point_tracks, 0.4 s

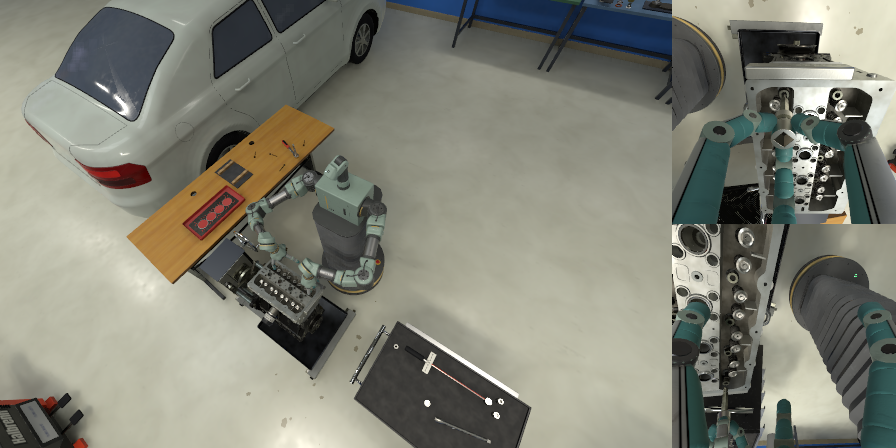R -296 200 1635, 23 43 87, 73 -67 14, 142, tips 0 -82 147, 71 41 147, -71 41 146. L -142 357 1561, -2 61 79, -7 79 -61, 16, tips 0 16 145, 14 -8 145, -14 -8 145. Base. Camera 2515, -9 -49 -87
0: (275.8, 250.1, 1.531)
1: (273.7, 266.8, 1.624)
2: (294.7, 247.8, 1.647)
3: (0.000, -0.082, 0.147)
4: (0.071, 0.041, 0.147)
5: (-0.071, 0.041, 0.146)
10: (308.3, 277.1, 1.466)
11: (309.1, 290.0, 1.550)
12: (309.9, 284.0, 1.572)
13: (0.000, 0.016, 0.145)
14: (0.014, -0.008, 0.145)
15: (-0.014, -0.008, 0.145)
base: (0.000, 0.000, 0.000)

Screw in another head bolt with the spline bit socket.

0: (275.8, 250.1, 1.531)
1: (273.7, 266.7, 1.624)
2: (294.7, 247.8, 1.647)
3: (0.000, -0.081, 0.147)
10: (308.4, 277.8, 1.472)
11: (309.5, 290.4, 1.557)
12: (309.8, 284.9, 1.577)
13: (0.000, -0.007, 0.130)
14: (-0.017, 0.007, 0.122)
15: (0.016, 0.010, 0.121)
